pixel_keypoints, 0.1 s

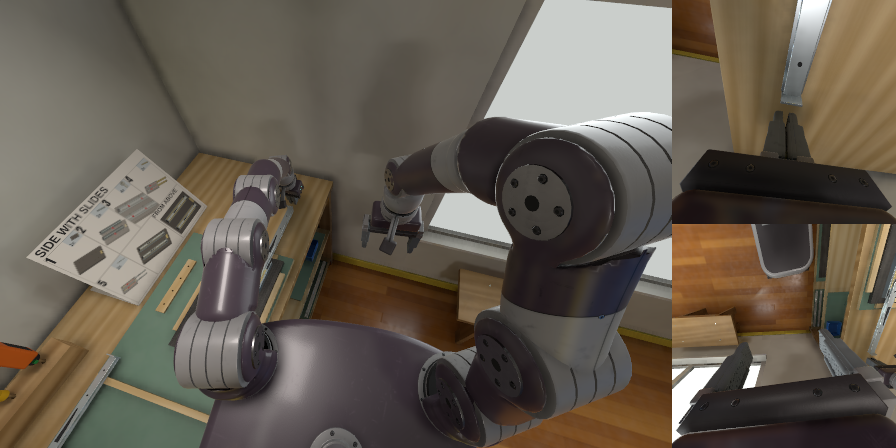R 120 44 637, 0 56 83, -99 -12 8, 94. L -163 -93 1053, 5 38 92, -96 -23 15, 6. Base. Camera 886, 0 -56 -83

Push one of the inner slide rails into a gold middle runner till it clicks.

R559481500 L448445495451467496460470494 B500500500
